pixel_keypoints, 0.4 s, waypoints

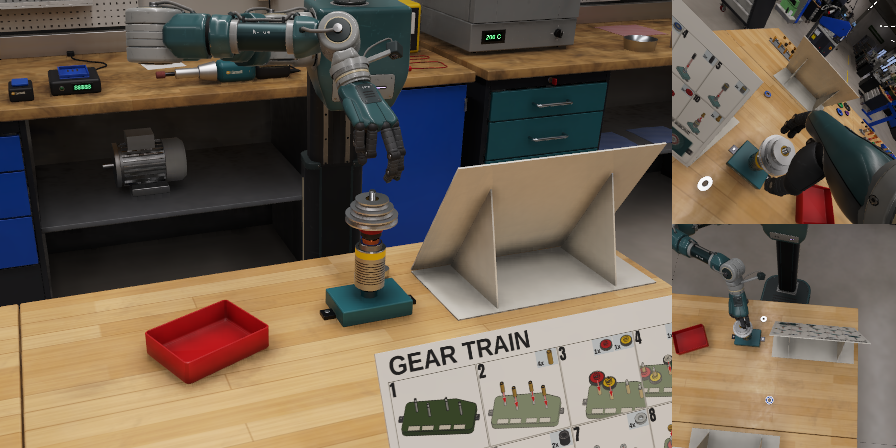R 69 -99 1362, -1 91 40, 51 35 -78, 74, tips 15 2 124, 24 91 125, 7 92 125, -10 40 66, -22 39 59. Base. Camera 1583, 1 -91 -41

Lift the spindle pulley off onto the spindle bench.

R537346482521439482550465484t500500500i500500500m500500500r500500500l500500499
